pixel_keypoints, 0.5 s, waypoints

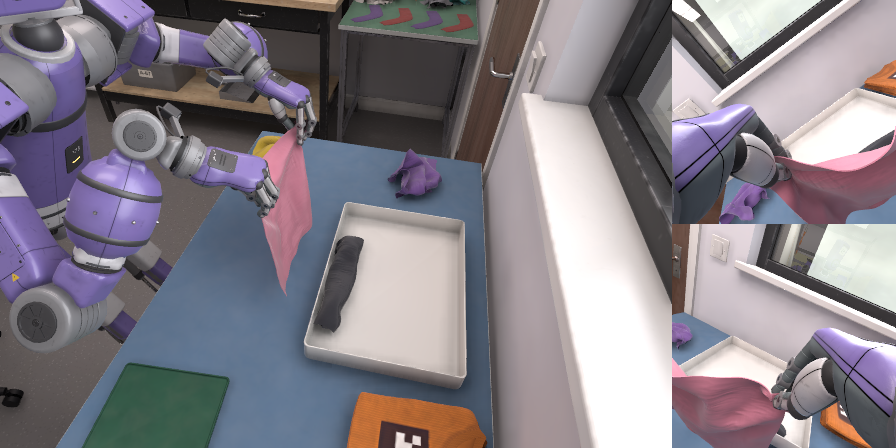R -126 -42 738, 24 53 81, 97 -7 -24, 0, tips 14 40 124, 21 51 125, 5 50 125, -12 47 122. L -78 -180 891, 20 77 60, -93 -5 36, 0, tips 12 -47 123, 22 -51 126, 1 -51 125, -12 -47 122. Base. Camera 762, 3 -72 -69

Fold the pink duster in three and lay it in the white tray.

R396369443432447441442445435t507537479i497478488m500490495r500500500 L450266458469353460480350455t508464479i496524488m503511494r500499500
